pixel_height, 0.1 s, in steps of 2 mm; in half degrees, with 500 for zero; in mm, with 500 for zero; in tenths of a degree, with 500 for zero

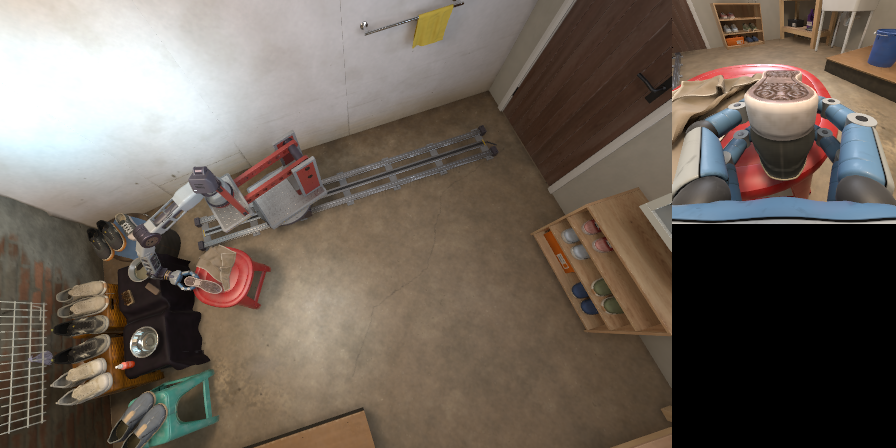R -1074 1865 239, 93 26 -26, -26 -1 -96, 49, tips 18 -36 146, 18 30 145, -18 29 145, -18 -34 146. Base. Camera 2340, -8 95 31, 100 8 0

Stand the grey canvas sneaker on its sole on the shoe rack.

R191281252500500500484t500513497i500478493m500477493r500528492 B500500500
